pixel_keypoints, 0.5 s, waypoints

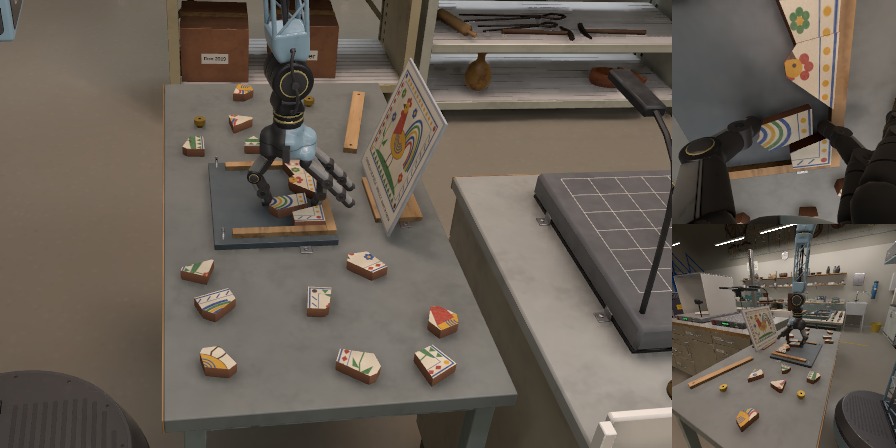R -100 -56 1740, -4 81 58, 100 4 1, 78, tips 0 -44 176, 30 126 155, 0 57 179, -30 126 155. Base. Camera 1013, 7 -81 -58

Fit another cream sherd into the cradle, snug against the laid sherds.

R447381499429457500473456498t500499500i500500500m500497499r500500500
